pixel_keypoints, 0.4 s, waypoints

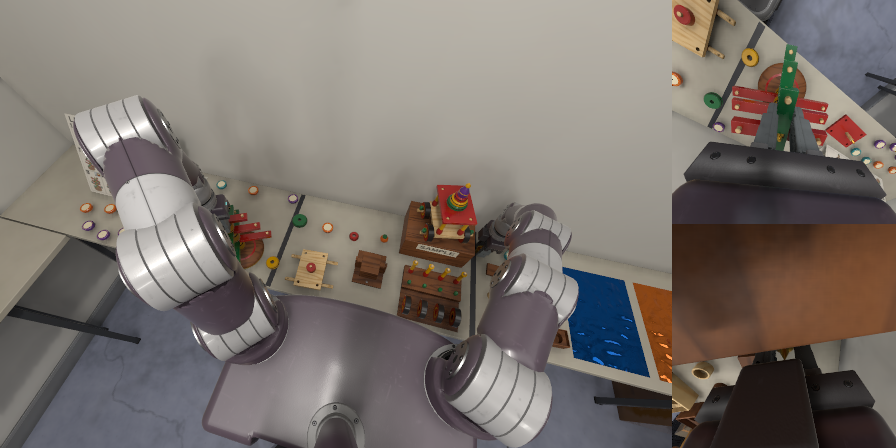R 513 90 984, 0 50 86, 26 -83 49, 28. L -327 11 799, 0 50 87, -98 17 -9, 21. Base. Camera 918, 0 -50 -86

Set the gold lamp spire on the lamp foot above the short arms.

R660512502643543504643530499 L370470504376507502396502504 B500499500
